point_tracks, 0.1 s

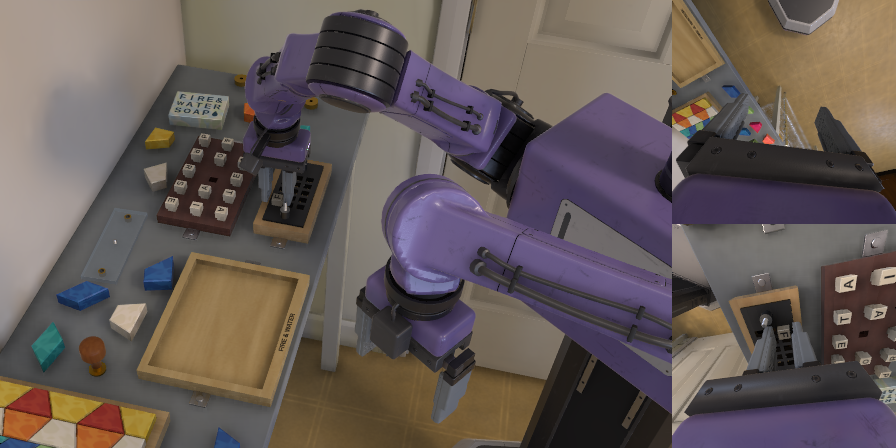R -94 -50 1340, -4 70 71, -98 -18 11, 25. L 70 148 833, -5 70 71, 68 55 -49, 94. Camera 973, 5 -70 -71
0: (276.1, 134.0, 1.255)
1: (290.3, 194.4, 1.338)
2: (262.9, 189.5, 1.343)
10: (419.8, 294.8, 0.748)
11: (447.7, 408.9, 0.805)
12: (365.4, 336.6, 0.861)

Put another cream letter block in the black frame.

0: (265.1, 124.7, 1.239)
1: (280.0, 186.4, 1.322)
2: (252.3, 181.5, 1.327)
10: (419.9, 294.8, 0.748)
11: (447.8, 408.9, 0.805)
12: (365.4, 336.6, 0.861)
